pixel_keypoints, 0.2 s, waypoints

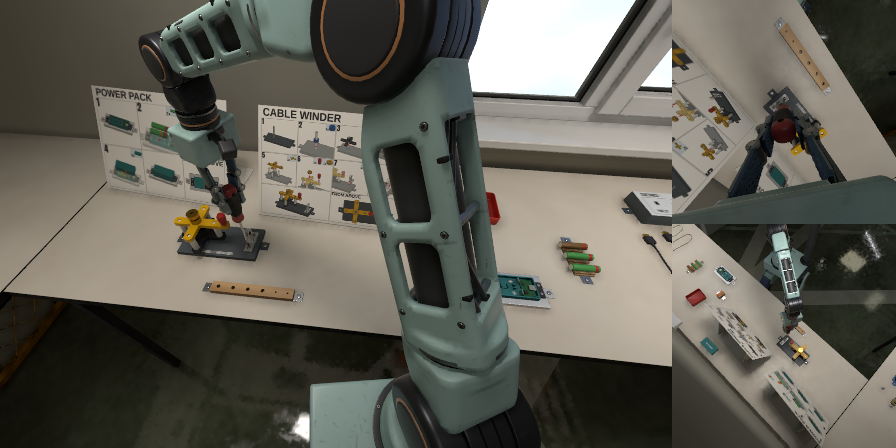R -227 -53 615, 0 66 76, -52 64 -56, 30. Base. Camera 1427, 0 -65 -76

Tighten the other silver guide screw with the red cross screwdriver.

R377391499394457487395466512 B500500500
